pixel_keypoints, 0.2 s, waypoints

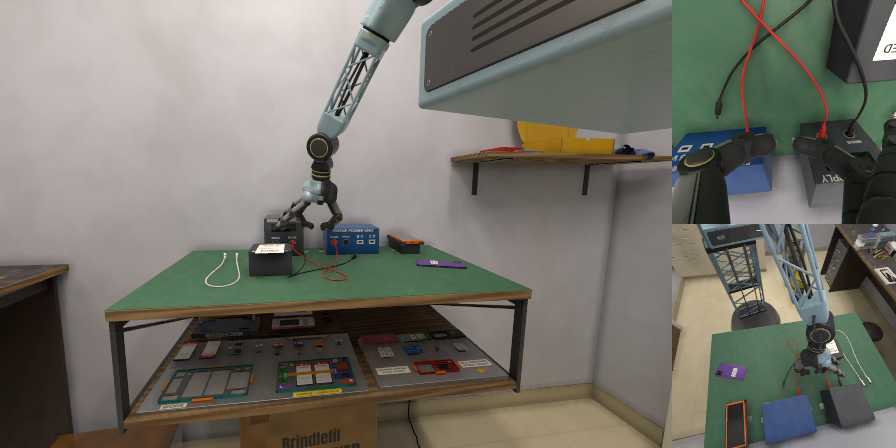R -64 14 1024, -9 90 44, -100 -8 -5, 20, tips 0 -22 158, 30 124 157, 0 21 160, -30 124 157. Camera 1076, 1 -99 -12

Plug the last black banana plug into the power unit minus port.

R499459500503510499489508500t500500500i500500500m500501500r500499500
